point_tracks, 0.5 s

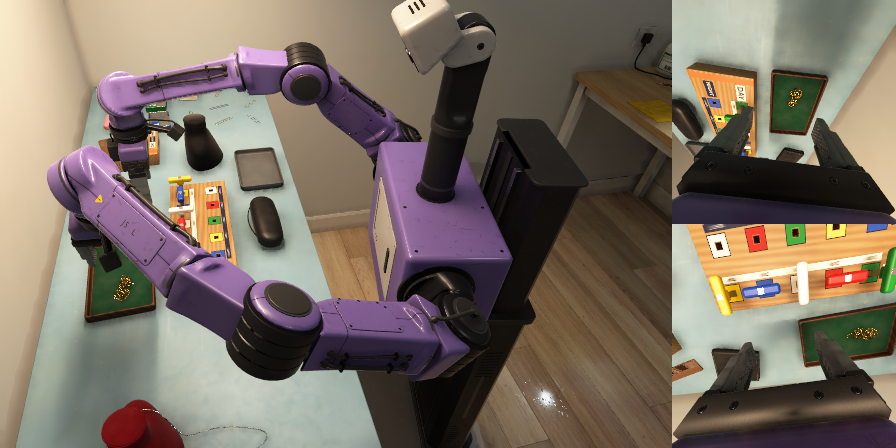R -406 -79 1031, -6 75 66, 30 64 -70, 80. L -368 51 835, -15 53 84, -97 9 -23, 80. Base. Camera 768, 6 -75 -66
0: (130.5, 136.2, 0.952)
1: (142.1, 171.9, 1.066)
2: (143.2, 199.9, 0.996)
10: (102.2, 214.8, 0.735)
11: (87.8, 255.9, 0.824)
12: (150.6, 249.9, 0.847)
base: (0.000, 0.000, 0.000)

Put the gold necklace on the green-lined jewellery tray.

done
